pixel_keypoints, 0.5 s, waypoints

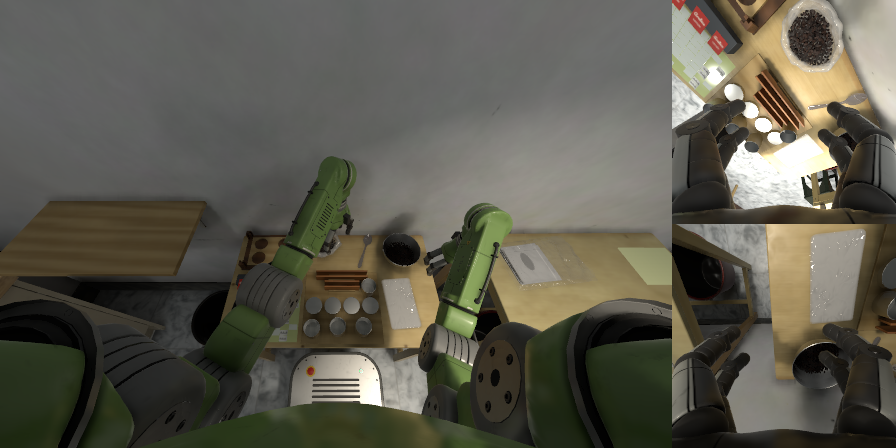R 355 142 731, 0 58 82, -100 0 0, 92, tips 18 -56 147, 18 51 147, -18 51 147, -18 -51 147. L -6 45 736, -3 66 75, 61 -58 54, 91, tips 18 56 147, 18 -51 147, -18 -51 147, -18 51 147. Base. Head 0 55. Camera 851, 0 -57 -82

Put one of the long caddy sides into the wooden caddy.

R600518560599546550577543555t500516494i500477483m500477483r500523483 L492517613494538585491564599t500484500i500522500m500522500r500478500 B500500500
